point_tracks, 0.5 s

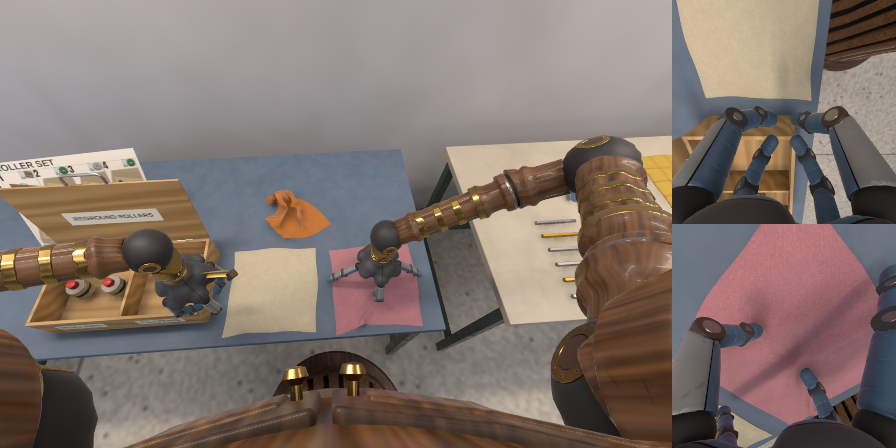R 124 177 951, 0 52 86, 6 86 -52, 85, tips 0 -54 178, 144 0 159, -1 51 178, -145 0 158. L -341 195 775, 1 52 86, 75 56 -34, 33, tips 0 27 179, 27 0 179, 0 -26 178, -27 0 179. Base. Camera 923, 0 -52 -86
0: (377.7, 262.6, 0.848)
1: (371.2, 262.3, 0.978)
2: (375.3, 293.1, 0.924)
3: (0.000, -0.054, 0.178)
4: (0.144, 0.000, 0.159)
5: (-0.001, 0.051, 0.178)
6: (-0.145, 0.000, 0.158)
10: (186.5, 280.8, 0.672)
11: (212.6, 303.1, 0.766)
12: (200.5, 290.1, 0.784)
13: (0.000, 0.027, 0.179)
14: (0.027, 0.000, 0.179)
15: (0.000, -0.026, 0.178)
16: (-0.027, 0.000, 0.179)
base: (0.000, 0.000, 0.000)

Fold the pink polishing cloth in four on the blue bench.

0: (377.0, 261.3, 0.857)
1: (370.5, 260.1, 0.989)
2: (374.8, 292.7, 0.931)
3: (0.000, -0.058, 0.179)
4: (0.146, 0.000, 0.157)
5: (0.000, 0.058, 0.179)
6: (-0.146, 0.000, 0.157)
10: (186.7, 280.8, 0.673)
11: (212.7, 303.1, 0.766)
12: (200.6, 290.1, 0.784)
13: (0.000, 0.026, 0.179)
15: (0.000, -0.027, 0.178)
